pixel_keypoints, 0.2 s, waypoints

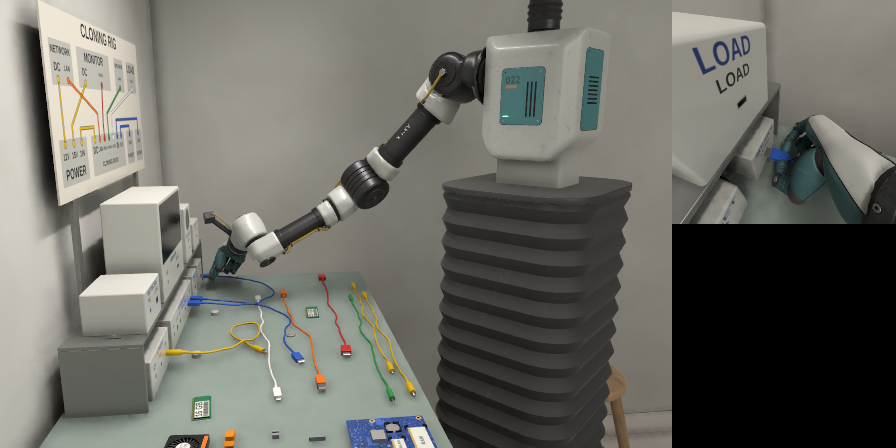R -341 148 1462, -52 84 14, -11 -23 97, 4, tips 19 33 107, 19 59 109, 6 45 63, -11 43 55, -23 42 51. Base. Camera 470, 0 -98 -21

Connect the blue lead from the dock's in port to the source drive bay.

R396524500374580503374578498t501510495i501490494m500500499r500500500l501500500 B500500500
